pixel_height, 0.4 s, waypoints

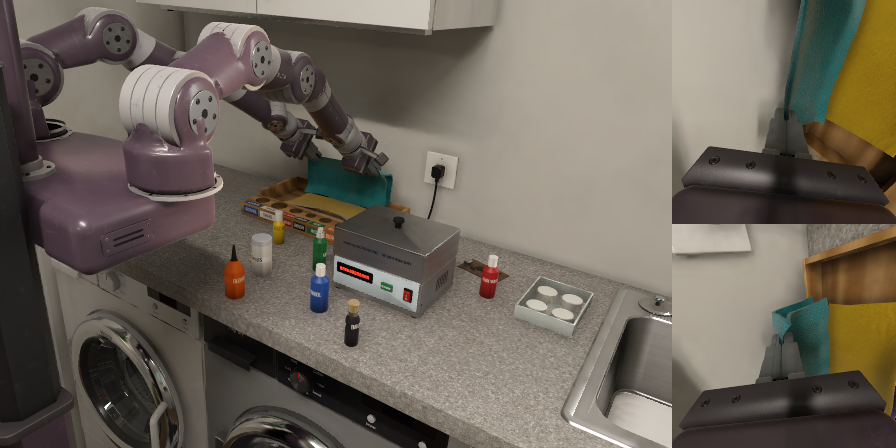R 119 439 1374, 46 63 63, -36 78 -51, 4. L -38 440 1483, 44 63 64, -37 78 -51, 4. Base. Camera 579, 2 40 92, 100 -5 0

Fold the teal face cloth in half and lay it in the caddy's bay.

R371174129499500501496 L312159127499500501496 B500500500
